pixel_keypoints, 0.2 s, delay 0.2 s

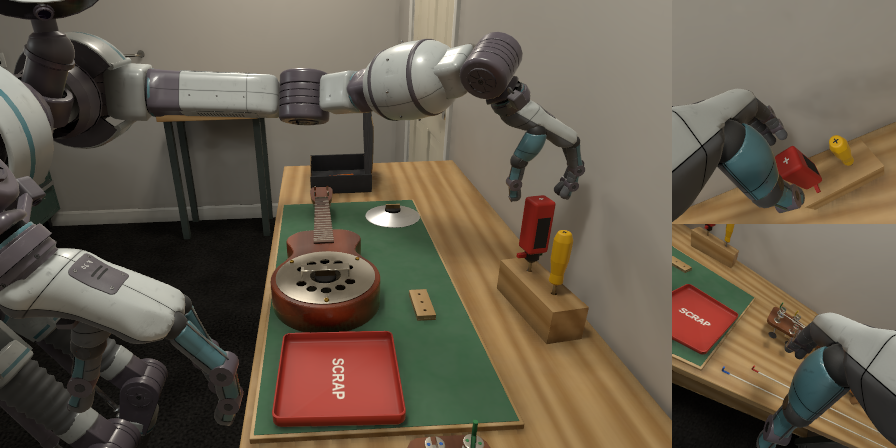R -177 166 473, 3 90 43, 100 -2 -2, 119, tips 21 -14 152, 30 130 154, 6 130 155. L 379 -63 904, 2 90 43, -99 8 -14, 76, tips 21 -9 153, 30 -104 155, 6 -106 154. Base. Camera 585, -2 -90 -43

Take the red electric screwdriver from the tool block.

R292597501 L709409535684500536715496531t500484500i500518500m500518500
